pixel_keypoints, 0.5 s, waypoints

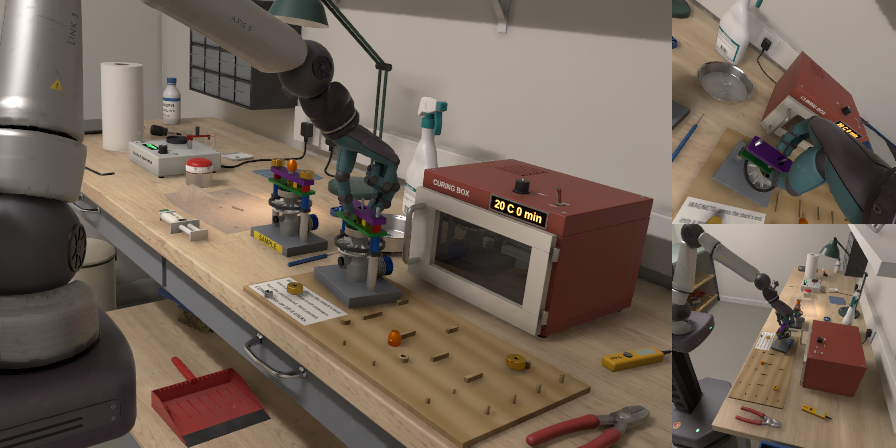R 42 -28 1092, -5 95 30, 89 -9 45, 29, tips 15 23 125, 23 67 125, 7 66 126, -10 43 56, -22 42 51. Base. Camera 456, 7 -95 -31

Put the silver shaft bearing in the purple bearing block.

R532341495512460494541456497t500502500i500502500m500502500r500497509l501497508
